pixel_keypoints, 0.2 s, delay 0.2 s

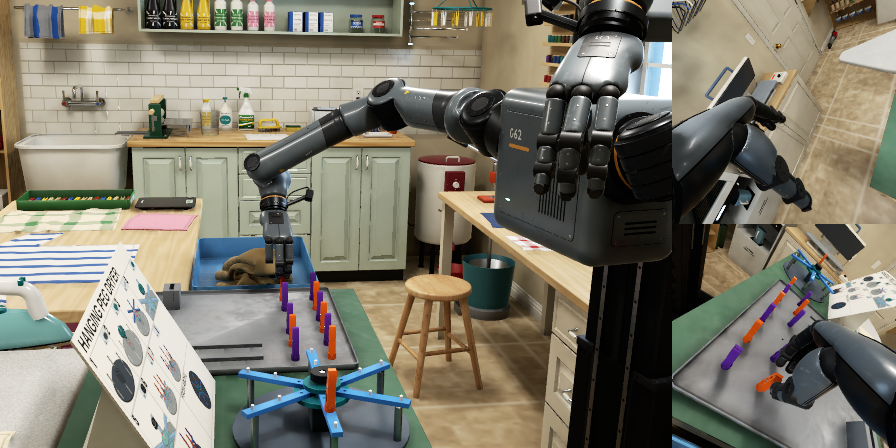R -122 104 1729, -2 97 24, 14 24 -96, 23, tips 17 27 123, 25 66 125, 6 67 124, -13 40 67. L 225 -51 729, -1 97 25, 47 -21 86, 96, tips 17 13 122, 29 -106 123, 6 -107 125, -18 -107 121. Base. Camera 605, 2 -97 -24

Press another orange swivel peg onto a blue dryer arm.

R446505503446576501447583505t500504500i500497499m500497499r500500499 L742231500 B500500500
